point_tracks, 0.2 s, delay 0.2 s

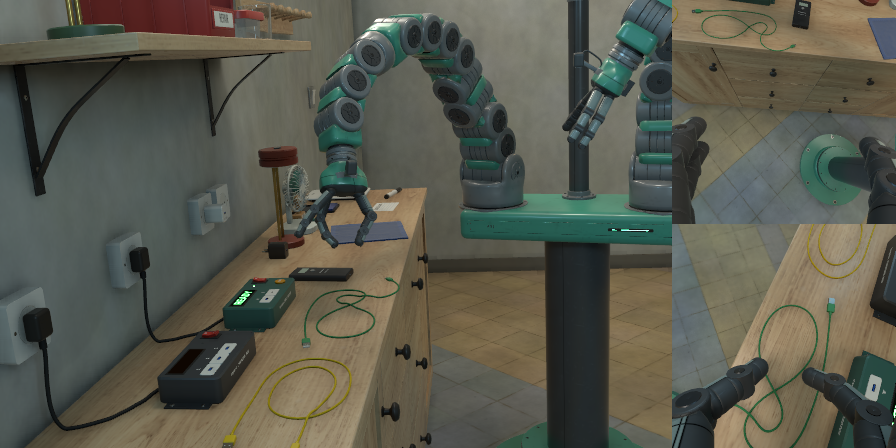R 22 27 1367, 7 96 -27, -96 0 -26, 65, tips 0 -22 146, 12 96 134, -12 23 147. L 460 -180 1399, -48 81 35, 17 -31 94, 126, tips 0 75 145, 12 -74 147, -12 -74 147. Camera 1279, -8 -97 -22
0: (342.0, 177.2, 1.399)
1: (368.0, 237.1, 1.378)
2: (324.9, 237.1, 1.356)
3: (0.000, -0.022, 0.146)
4: (0.012, 0.096, 0.134)
5: (-0.012, 0.023, 0.147)
10: (610.7, 75.8, 1.357)
11: (567.7, 123.5, 1.467)
12: (578.2, 137.5, 1.331)
13: (0.000, 0.075, 0.145)
14: (0.012, -0.074, 0.147)
15: (-0.012, -0.074, 0.147)

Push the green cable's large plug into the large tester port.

0: (315.2, 203.0, 1.340)
1: (343.9, 265.1, 1.318)
2: (299.3, 265.9, 1.289)
3: (0.000, -0.023, 0.146)
4: (0.012, 0.096, 0.135)
5: (-0.012, 0.022, 0.146)
10: (610.8, 75.7, 1.357)
11: (567.8, 123.4, 1.467)
12: (578.2, 137.4, 1.331)
